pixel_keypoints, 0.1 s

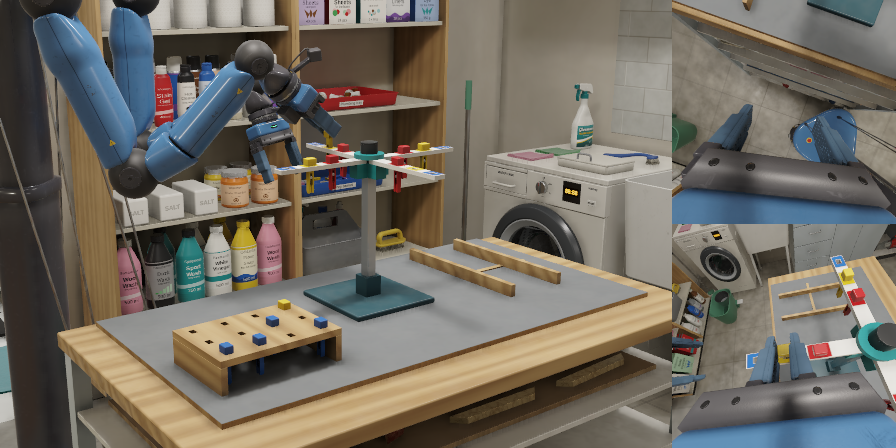R -13 -195 1808, 63 51 59, 57 21 -79, 19. L -123 -119 2077, 33 94 3, -71 27 -65, 84. Base. Camera 612, 0 -97 -26

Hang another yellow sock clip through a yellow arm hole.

R454315502488366500497369504 L430350500 B500500500
